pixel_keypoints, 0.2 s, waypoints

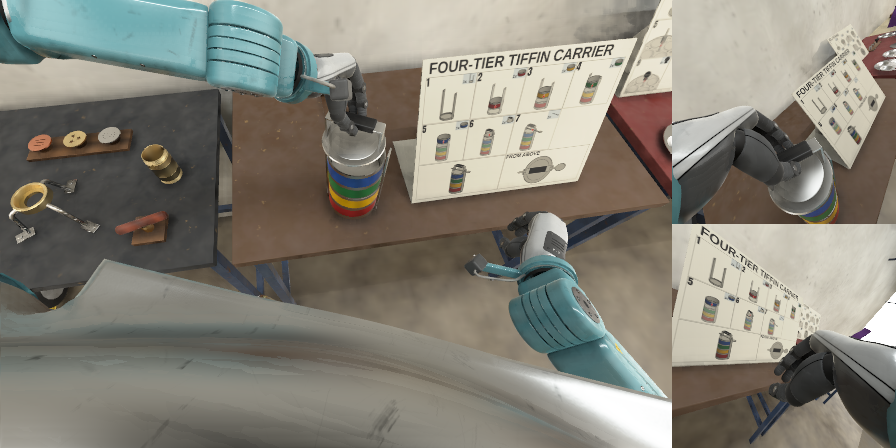R 313 20 532, 6 3 100, 63 -78 -1, 13, tips 15 33 124, 21 61 125, 5 60 125. L 30 -166 472, 37 44 82, -30 89 -35, 19, tips 16 -28 124, 22 -62 126, 5 -63 125. Base. Camera 619, 0 -44 -90

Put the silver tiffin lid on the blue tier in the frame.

R718516499668524499678507500t500500500i500500500m500499500 L489241503517353508521335497t502487497i499509497m500503499 B500500500
